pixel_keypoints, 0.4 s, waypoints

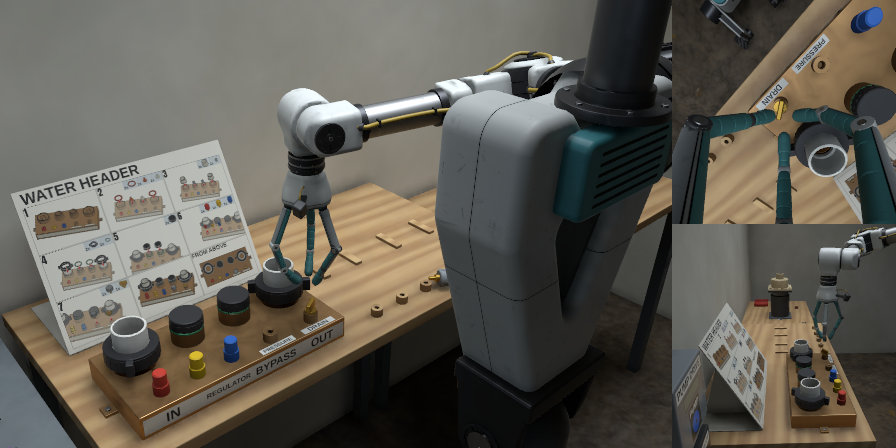R -51 91 1209, -2 89 46, -81 -28 51, 23, tips 0 -18 199, 16 9 200, -16 9 200. Base. Camera 787, 1 -88 -47

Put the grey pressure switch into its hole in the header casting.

R547479581559568580523558571t500486500i512507500m488507500 B500500500
